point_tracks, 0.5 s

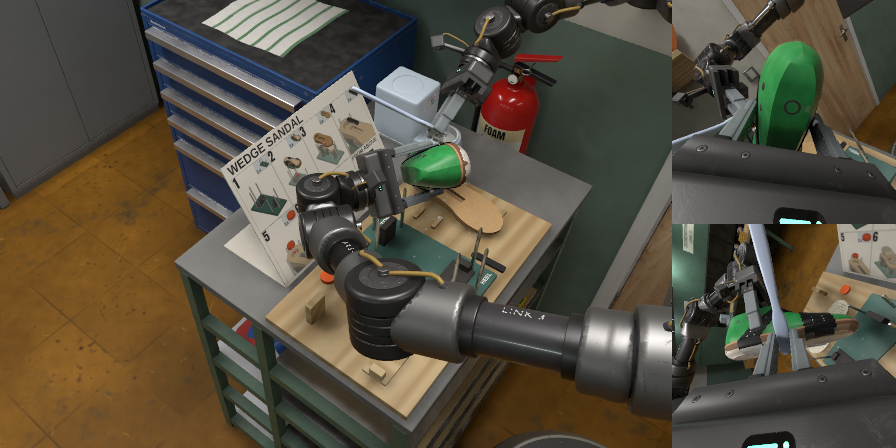R 185 -176 1132, -54 84 -7, -19 -4 98, 17. L 163 -96 1088, 92 -29 26, 25 95 16, 72. Base. Camera 1096, 0 -67 -74
0: (471.9, 71.4, 1.141)
1: (440.8, 124.6, 1.114)
2: (433.6, 127.0, 1.150)
10: (366.2, 186.4, 1.057)
11: (434.9, 193.4, 1.096)
12: (423.0, 141.8, 1.080)
base: (0.000, 0.000, 0.000)

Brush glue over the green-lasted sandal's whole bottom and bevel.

0: (470.0, 65.2, 1.201)
1: (439.8, 114.5, 1.174)
2: (435.3, 116.2, 1.193)
10: (366.7, 186.2, 1.056)
11: (434.9, 190.4, 1.094)
12: (424.1, 144.1, 1.080)
